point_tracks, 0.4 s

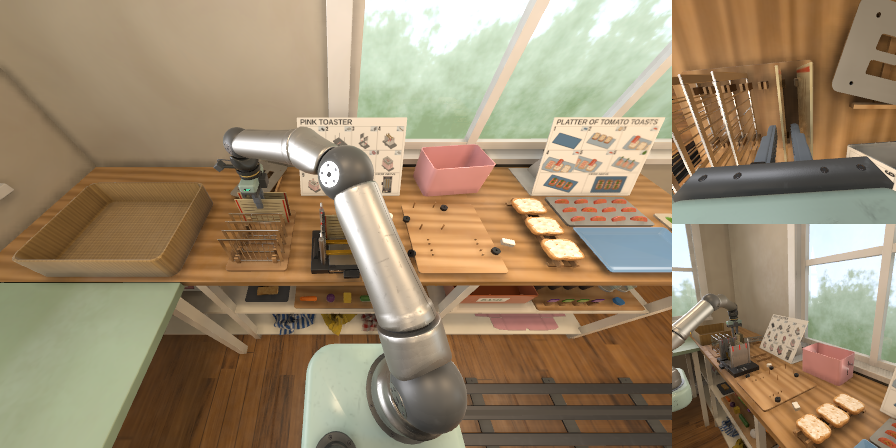R -259 -74 770, 0 64 77, 0 -77 64, 19. Base. Camera 1480, 0 -64 -77
0: (249.4, 173.1, 0.678)
1: (258.4, 205.4, 0.758)
2: (260.8, 197.4, 0.783)
base: (0.000, 0.000, 0.000)

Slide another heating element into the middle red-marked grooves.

0: (249.5, 173.3, 0.679)
1: (259.1, 203.6, 0.765)
2: (260.3, 199.5, 0.778)
